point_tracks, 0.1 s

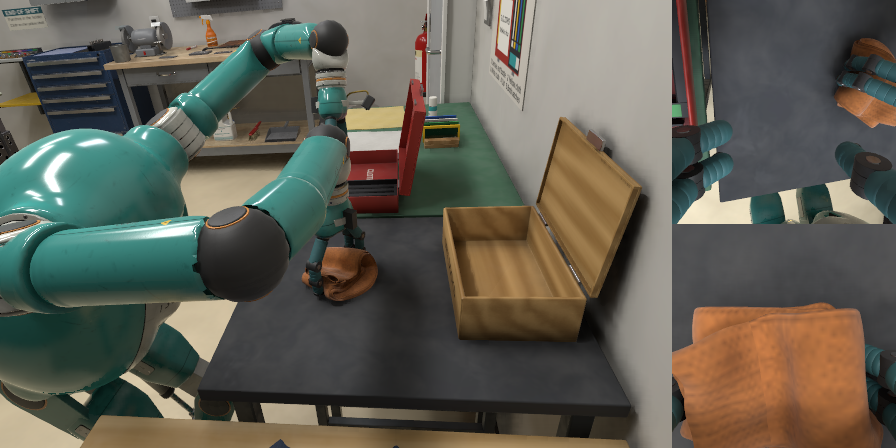R 2 84 807, 7 86 50, 58 -44 68, 90, tips 0 -58 146, 12 49 146, -12 51 147. L -1 -122 896, 5 98 21, -14 22 -97, 65, tips 0 42 145, 12 -41 147, -12 -41 146. Base. Camera 1343, -9 -86 -50
0: (331.2, 211.1, 0.747)
1: (317.8, 285.3, 0.769)
2: (352.9, 254.1, 0.845)
3: (0.000, -0.058, 0.146)
4: (0.012, 0.049, 0.146)
5: (-0.012, 0.051, 0.147)
10: (331.5, 101.4, 0.870)
11: (331.5, 164.7, 0.855)
12: (337.6, 161.1, 0.937)
13: (0.000, 0.042, 0.145)
14: (0.012, -0.041, 0.147)
15: (-0.012, -0.041, 0.146)
base: (0.000, 0.000, 0.000)

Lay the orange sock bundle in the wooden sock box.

0: (331.2, 211.2, 0.747)
1: (320.8, 282.7, 0.775)
2: (350.4, 256.4, 0.839)
3: (0.000, -0.049, 0.146)
4: (0.012, 0.040, 0.146)
5: (-0.012, 0.039, 0.147)
